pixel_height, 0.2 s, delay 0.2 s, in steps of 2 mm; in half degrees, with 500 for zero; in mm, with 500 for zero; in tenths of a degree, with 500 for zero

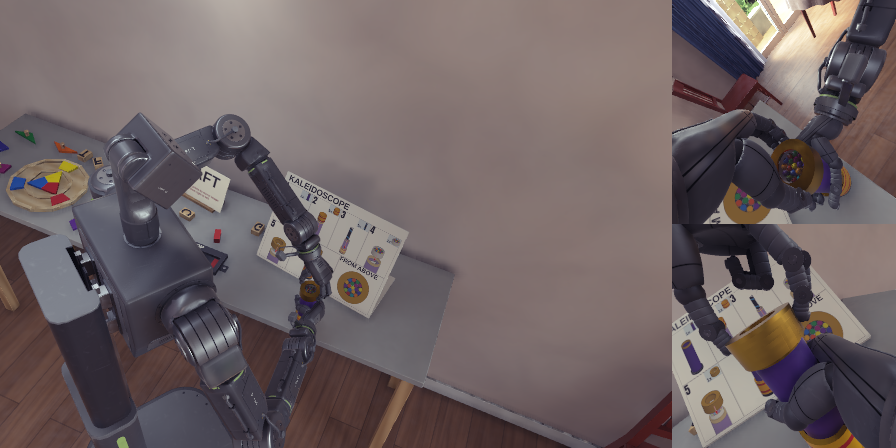R 88 1276 923, -42 25 87, 90 -3 44, 11, tips 13 18 103, 18 46 104, 4 37 101, -10 43 101, -21 56 91. L 104 1205 891, -10 99 6, -80 -11 59, 52, tips 13 -3 104, 20 -67 105, 5 -66 105, -9 -36 47, -18 -36 43. Base. Camera 2128, 10 72 69, 99 -14 0

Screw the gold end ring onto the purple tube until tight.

R304294425499500501489t500521496i499493498m500499500r501494497l494496500 L310290461498598499485t500483500i498510499m500508499r500500500l500500500 B500500500
